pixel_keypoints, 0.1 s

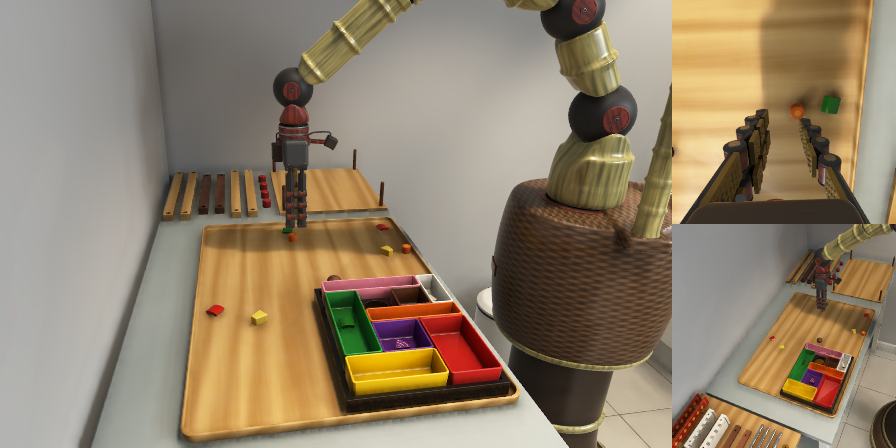R -92 -20 1166, -2 92 39, -18 -38 91, 34. Base. Camera 1379, 3 -92 -39

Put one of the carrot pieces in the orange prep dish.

R456409515458491515455478515 B500500500
